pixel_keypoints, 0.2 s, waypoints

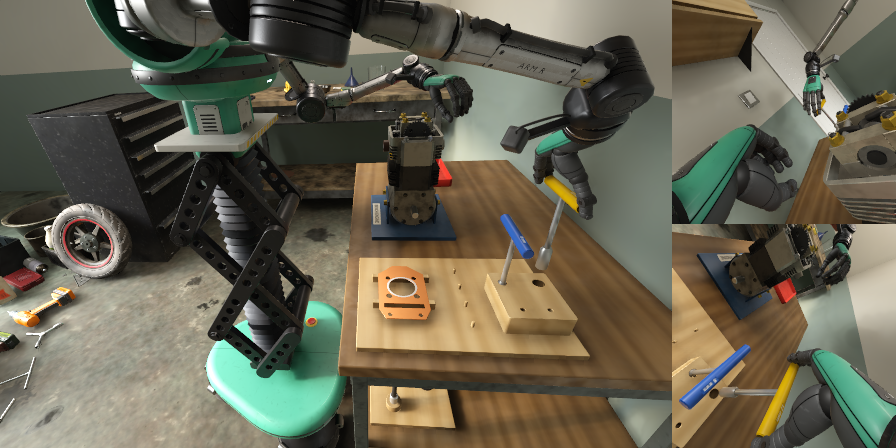R 374 -49 515, 47 77 42, 1 -48 88, 96, tips 24 -11 121, 22 117 119, 4 119 125, -15 130 111, -33 115 94. L 313 -292 848, 32 95 -4, -32 15 94, 16, tips 15 -31 124, 21 -62 125, 4 -62 125, -12 -63 122, -28 -65 109. Base. Camera 1242, -6 -86 -51

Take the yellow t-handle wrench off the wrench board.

R709303515744425515707393504t498510503i500501499m501488504r500500501l499500500 L601274501610341505621330496t500500500i500500500m500500500r500500500l500500500 B500500500
